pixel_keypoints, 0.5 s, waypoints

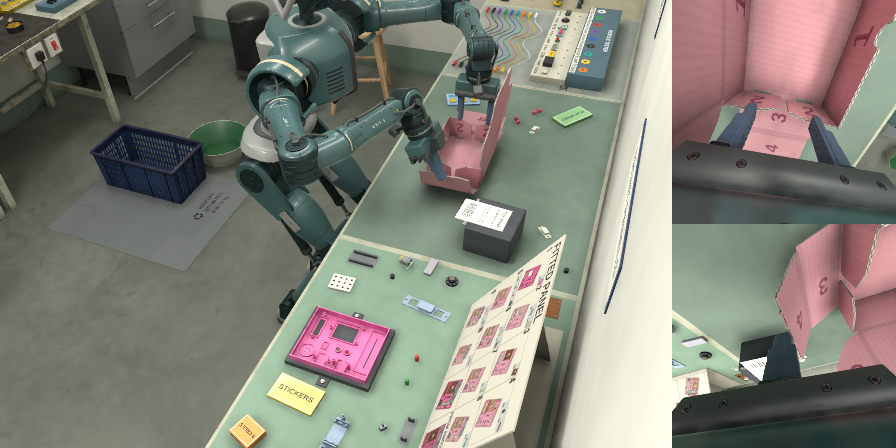R 256 -120 1555, 45 77 45, 48 -64 61, 0. L 388 -298 1782, 6 75 66, -91 -23 34, 67. Base. Camera 1082, -6 -74 -67

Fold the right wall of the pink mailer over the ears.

R587348506607412502610405503 L638292508618343509652352508 B500500500
